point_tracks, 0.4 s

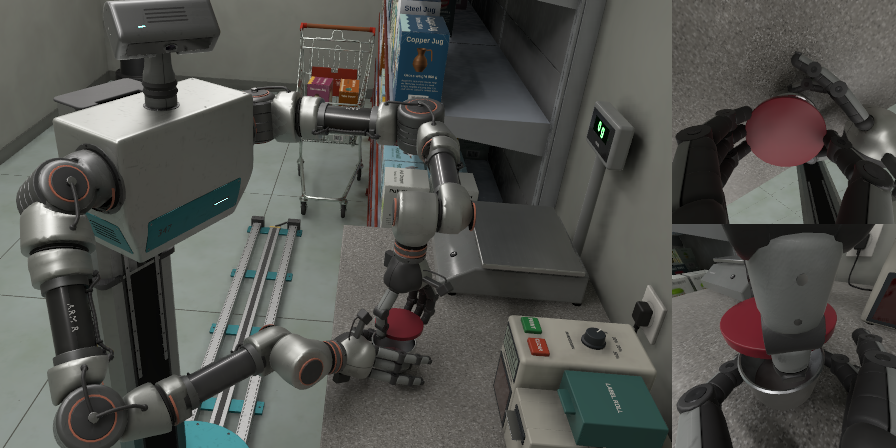R 111 243 1256, 75 2 66, 60 39 -70, 75, tips 0 -50 145, 23 82 143, 0 43 146, -23 82 143. L 126 185 1234, -5 87 48, -74 29 -61, 86, tips 0 54 145, 23 -43 147, 0 -49 146, -23 -45 147. Base. Camera 855, 5 -87 -49
0: (346.5, 353.6, 1.177)
1: (376.0, 334.2, 1.289)
2: (408.2, 360.0, 1.223)
3: (0.000, -0.050, 0.145)
4: (0.023, 0.082, 0.143)
5: (0.000, 0.043, 0.146)
6: (-0.023, 0.082, 0.143)
10: (406.8, 266.8, 1.175)
11: (381.1, 330.0, 1.201)
12: (418.3, 308.9, 1.266)
13: (0.000, 0.054, 0.145)
14: (0.023, -0.043, 0.147)
15: (0.000, -0.049, 0.146)
16: (-0.023, -0.045, 0.147)
base: (0.000, 0.000, 0.000)

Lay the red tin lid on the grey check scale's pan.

0: (346.4, 353.6, 1.177)
1: (378.4, 336.1, 1.284)
2: (405.5, 357.8, 1.228)
3: (0.000, -0.004, 0.133)
4: (0.023, 0.078, 0.145)
5: (0.000, -0.022, 0.114)
6: (-0.023, 0.078, 0.145)
10: (410.3, 263.3, 1.182)
11: (387.3, 324.6, 1.213)
12: (419.0, 306.8, 1.268)
13: (0.000, 0.006, 0.135)
14: (0.023, -0.017, 0.143)
15: (0.000, -0.018, 0.142)
16: (-0.023, -0.016, 0.142)
